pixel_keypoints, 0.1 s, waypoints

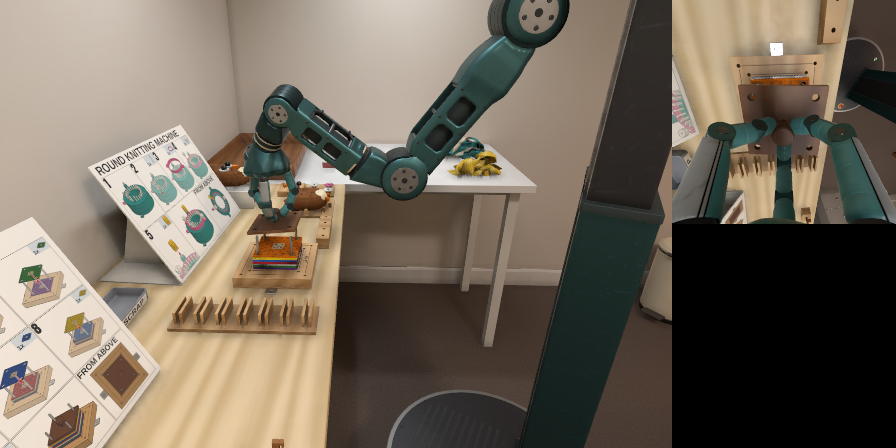R -135 -23 929, 9 91 40, 82 16 -54, 18, tips 0 -19 150, 15 8 150, -15 8 149. Base. Camera 503, -1 -91 -41

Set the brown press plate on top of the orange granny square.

R431410500431486504447490502t500529482i467481472m533481472 B500500500
